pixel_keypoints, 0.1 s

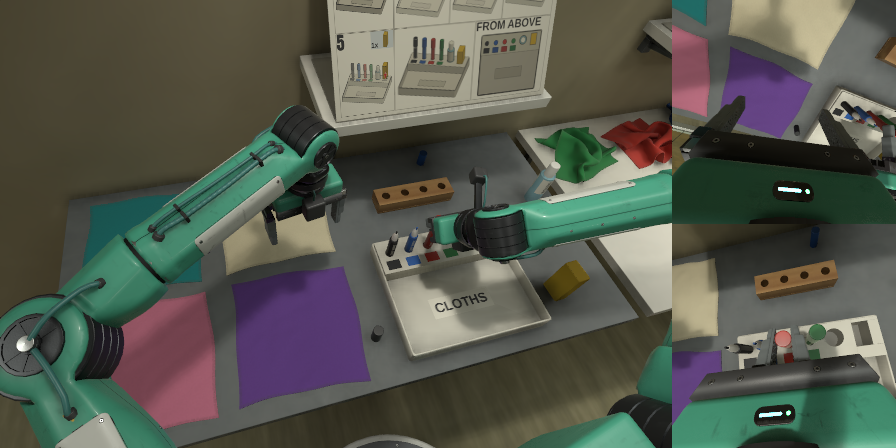R 210 -5 829, -22 -9 97, 96 -18 20, 20. L -55 3 714, -6 57 82, 90 -32 29, 110. Base. Camera 1601, 6 -57 -82

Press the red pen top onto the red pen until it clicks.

R630504503595497505603494500 L468436500501484500434519501 B500500500
